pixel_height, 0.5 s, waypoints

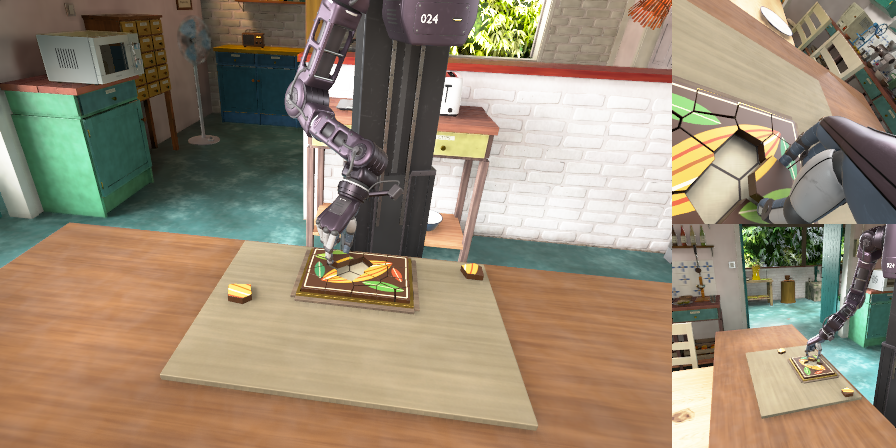R 21 448 694, 0 100 0, -65 0 -76, 23, tips 13 15 104, 13 63 105, 5 38 54, -9 35 48, -18 34 44. Base. Camera 497, 2 48 88, 100 -4 0

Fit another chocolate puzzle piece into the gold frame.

R337257041500500500499t500499500i500501500m500500500r500499500l500499500 B500500500
